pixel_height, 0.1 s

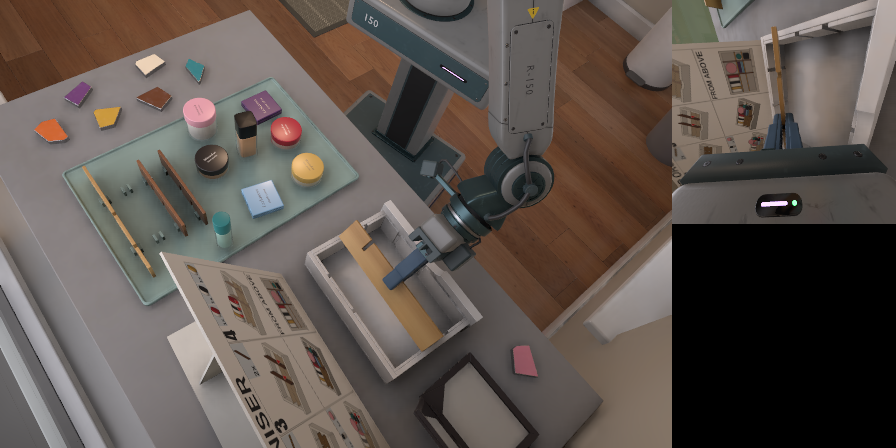R 176 634 243, -57 71 -41, 59 70 40, 4. Camera 721, 13 88 46, 99 -14 0

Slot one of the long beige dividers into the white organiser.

R394278089500500500496
